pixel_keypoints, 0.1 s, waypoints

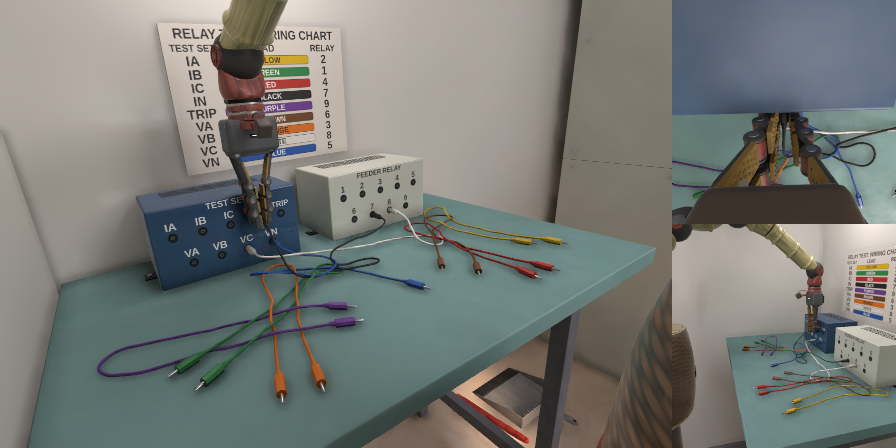R -142 -16 703, 7 94 33, 84 -23 49, 11. Base. Camera 309, -7 -94 -32

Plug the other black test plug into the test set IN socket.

R414387506418483512427479505 B500500500
